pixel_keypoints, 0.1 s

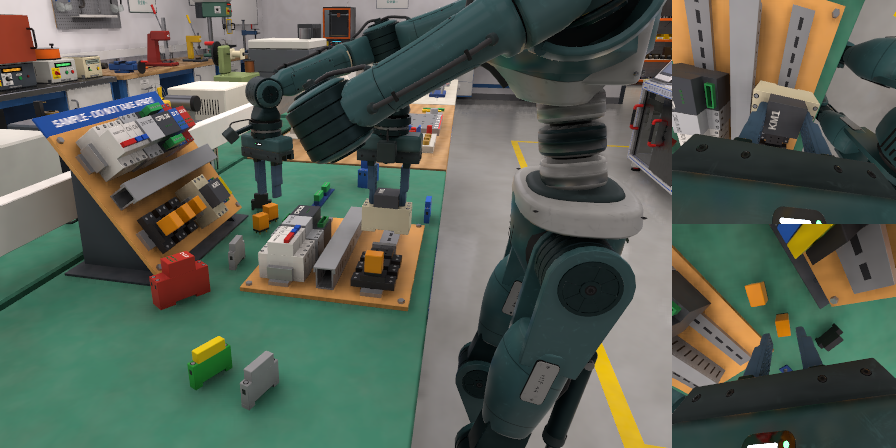R -146 -74 1115, 1 93 37, -80 -22 56, 34. L 96 -48 943, 0 93 37, 97 9 -23, 45. Base. Camera 420, 0 -93 -37

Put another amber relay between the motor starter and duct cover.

R430372501442455502424449501 L554384515567479517537476513 B500500500
